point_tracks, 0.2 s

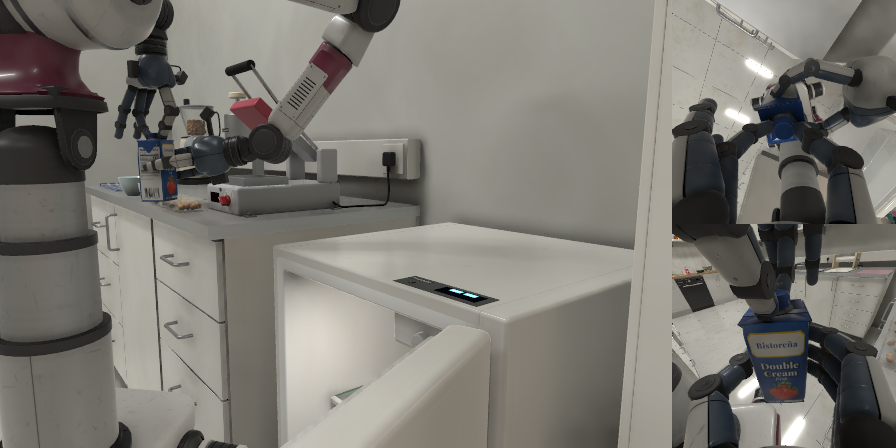R -352 -118 1014, -97 15 20, 18 -15 97, 50, tips 0 -38 145, 23 29 146, 0 29 146, -23 30 146. L -363 -185 1003, 0 99 15, 88 7 -47, 20, tips 0 19 144, 23 -81 144, 0 -18 146, -23 -81 144. Camera 1039, -1 -99 -15
0: (216.0, 154.0, 0.989)
1: (152.6, 165.3, 0.980)
2: (170.3, 164.1, 1.047)
3: (0.000, -0.038, 0.145)
4: (0.023, 0.029, 0.146)
5: (0.000, 0.029, 0.146)
6: (-0.023, 0.030, 0.146)
10: (151.0, 69.2, 0.985)
11: (161.6, 130.7, 0.993)
12: (147.5, 131.1, 1.012)
13: (0.000, 0.019, 0.144)
14: (0.023, -0.081, 0.144)
15: (0.000, -0.018, 0.146)
16: (-0.023, -0.081, 0.144)

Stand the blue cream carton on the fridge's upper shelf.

0: (216.2, 154.3, 0.990)
1: (154.6, 165.4, 0.987)
2: (168.3, 164.4, 1.040)
3: (0.000, -0.012, 0.138)
4: (0.023, 0.015, 0.143)
5: (0.000, 0.015, 0.143)
6: (-0.023, 0.017, 0.144)
10: (150.7, 68.7, 0.985)
11: (158.4, 130.3, 0.996)
12: (150.1, 130.6, 1.009)
13: (0.000, -0.004, 0.133)
15: (0.000, 0.016, 0.129)
